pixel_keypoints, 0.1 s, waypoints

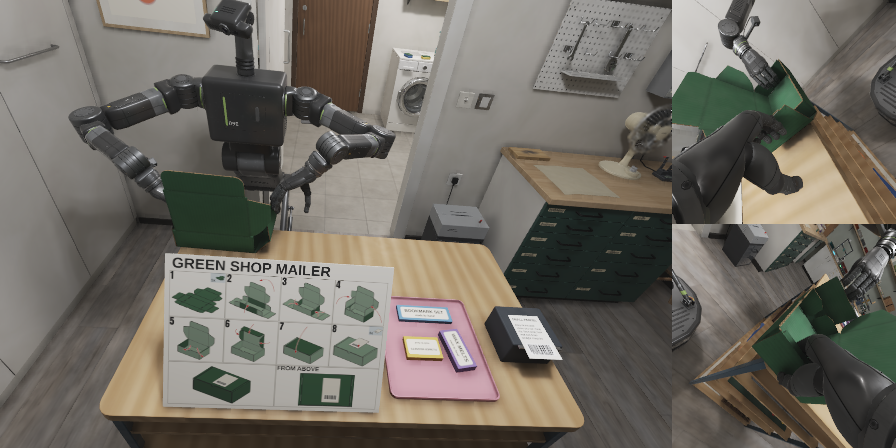R -477 -1 1040, -6 91 42, 98 -2 19, 4, tips 15 49 122, 21 70 124, 4 68 124, -12 68 120, -27 74 109. L -133 -49 1022, -9 90 42, 99 5 10, 70, tips 15 -4 125, 21 -89 126, 4 -89 125, -13 -90 122, -28 -92 108. Base. Camera 1564, 10 -79 -61

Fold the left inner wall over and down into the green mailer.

R342443499345498500350498499t502512495i500490497m500496499r500501500l500500500 L448411490464470491431467490t500500500i500500500m500500500r500500500 B500500500
